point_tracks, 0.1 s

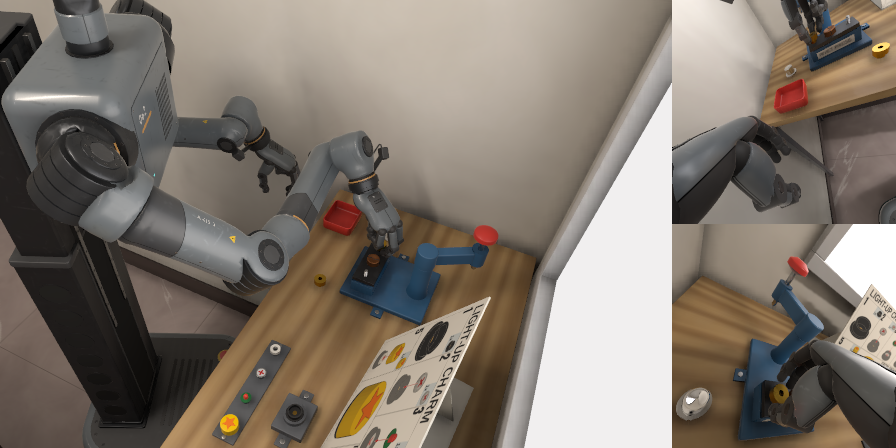R 100 39 1169, -6 70 71, 61 59 -53, 31, tips 17 23 123, 26 71 124, 6 71 124, -13 40 66. L -147 -89 1324, -17 70 69, -98 -7 -17, 40, tips 17 -18 123, 26 -75 124, 6 -75 125, -13 -40 67. Base. Camera 932, 6 -70 -71
0: (387.0, 201.3, 1.083)
1: (372.4, 233.7, 1.182)
2: (387.5, 247.8, 1.155)
3: (0.017, 0.023, 0.123)
4: (0.026, 0.071, 0.124)
5: (0.006, 0.071, 0.124)
6: (-0.013, 0.040, 0.066)
10: (281.4, 149.8, 1.241)
11: (264.8, 186.8, 1.319)
12: (288.8, 188.7, 1.330)
13: (0.017, -0.018, 0.123)
14: (0.026, -0.075, 0.124)
15: (0.006, -0.075, 0.125)
16: (-0.013, -0.040, 0.067)
base: (0.000, 0.000, 0.000)

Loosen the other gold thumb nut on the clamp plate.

0: (386.9, 201.7, 1.086)
1: (372.5, 234.4, 1.184)
2: (386.9, 247.7, 1.158)
3: (0.017, 0.026, 0.123)
4: (0.025, 0.069, 0.124)
5: (0.006, 0.068, 0.124)
10: (281.5, 149.7, 1.242)
11: (264.8, 186.7, 1.320)
12: (288.9, 188.6, 1.330)
16: (-0.013, -0.040, 0.066)
